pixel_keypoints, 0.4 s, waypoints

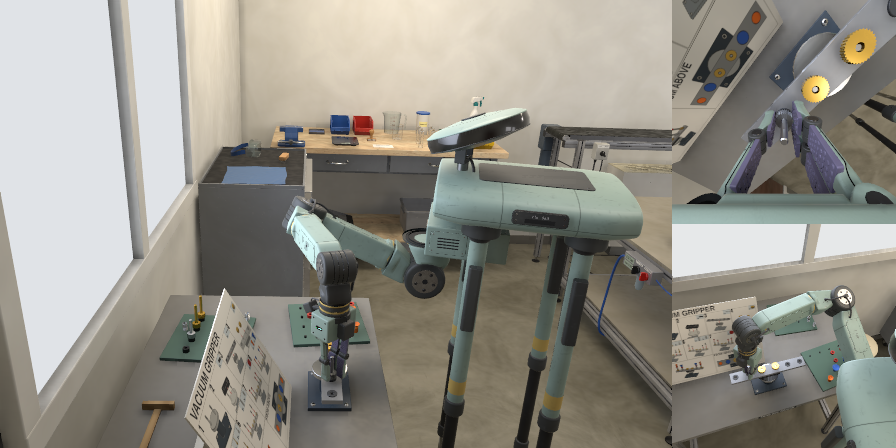R -10 316 1235, -4 93 36, 71 -22 67, 20. Base. Camera 860, 4 -93 -36

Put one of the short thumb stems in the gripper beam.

R497645501492727491498705510 B501500500
